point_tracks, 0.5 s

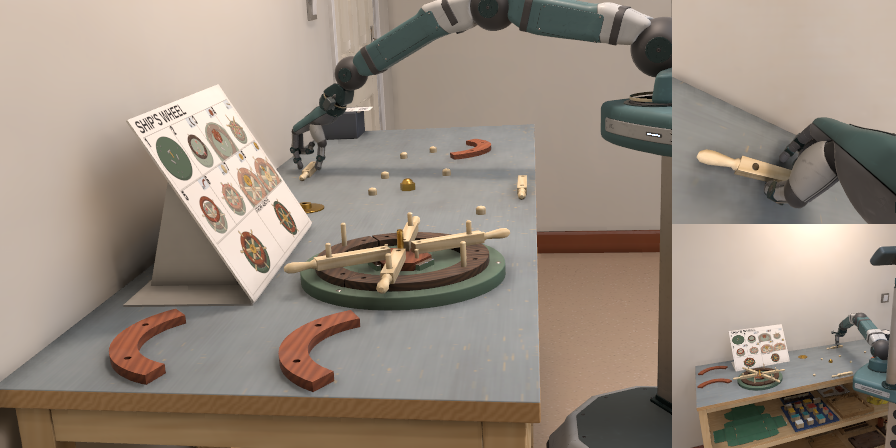R -63 -141 2126, 3 98 18, -84 -7 53, 20, tips 15 23 124, 15 71 125, 7 44 74. Base. Camera 417, -7 -97 -25
0: (306.2, 111.2, 2.105)
1: (315.1, 163.1, 2.116)
2: (300.9, 162.4, 2.137)
3: (0.015, 0.023, 0.124)
4: (0.015, 0.071, 0.125)
5: (0.007, 0.044, 0.074)
base: (0.000, 0.000, 0.000)

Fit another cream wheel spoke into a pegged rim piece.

0: (306.3, 113.8, 2.106)
1: (315.1, 165.6, 2.117)
2: (301.1, 165.0, 2.138)
